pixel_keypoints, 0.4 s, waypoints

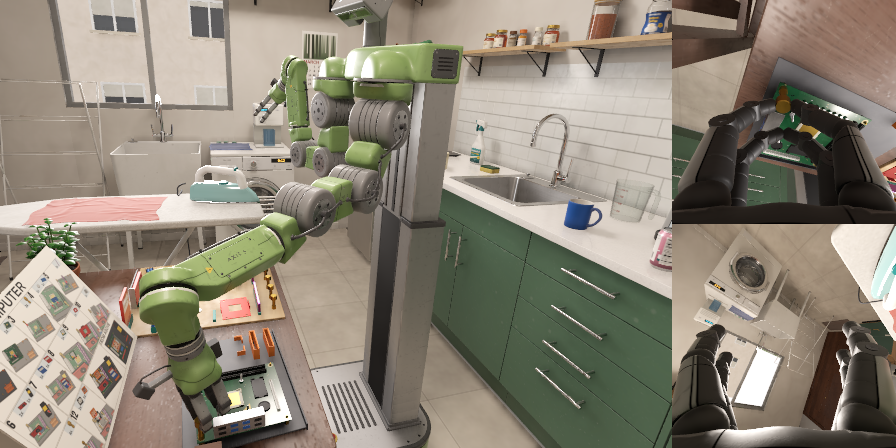R -267 -476 1660, -47 34 81, -56 59 -58, 126, tips 18 -74 147, 18 74 147, -18 74 147, -18 -74 147. L -223 330 705, 9 89 46, -68 -28 68, 13, tips 18 13 146, 18 -16 146, -18 -7 143, -18 6 143. Base. Camera 1381, 4 -94 -34

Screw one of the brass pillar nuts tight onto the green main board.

R445301500446316500423339500t500500500i500500500m500500500r500500500 L355701505375781478369794482t500491497i500514495m500505498r500495498 B500500500
